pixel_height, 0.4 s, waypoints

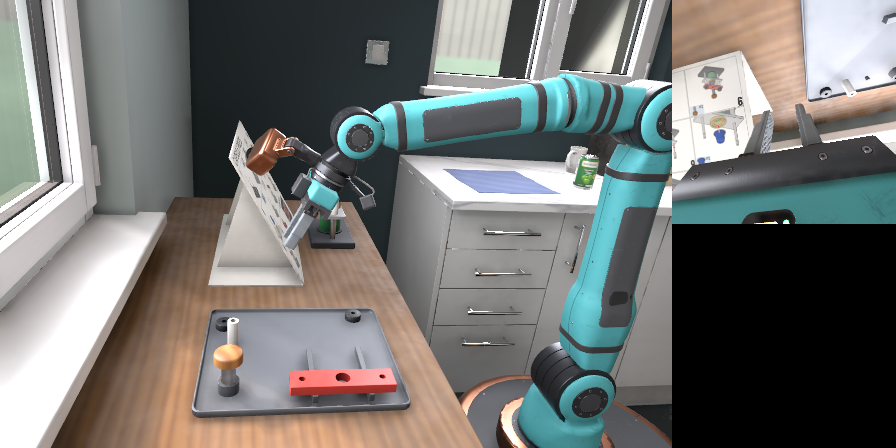R -56 341 829, -46 89 -6, 13 1 -99, 32. Camera 473, 3 35 94, 100 -8 0

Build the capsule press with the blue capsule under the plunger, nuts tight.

R240306071499500500500
